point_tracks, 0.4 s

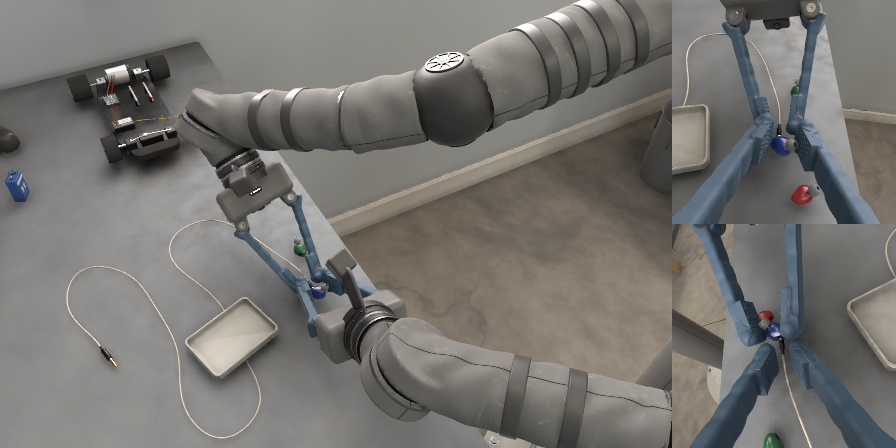R -41 76 857, 50 86 9, -84 51 -17, 13. L -24 83 827, -39 -24 89, 90 -31 31, 21. Camera 711, 2 -67 -74
0: (260.7, 203.6, 0.846)
1: (315.1, 271.8, 0.860)
2: (295.1, 284.2, 0.854)
10: (354.5, 318.5, 0.720)
11: (330.7, 279.7, 0.833)
12: (303.2, 290.0, 0.821)

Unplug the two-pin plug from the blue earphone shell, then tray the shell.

0: (261.4, 204.7, 0.844)
1: (312.1, 275.4, 0.857)
2: (299.8, 283.0, 0.853)
10: (354.5, 318.5, 0.720)
11: (327.6, 280.9, 0.832)
12: (306.4, 288.8, 0.822)
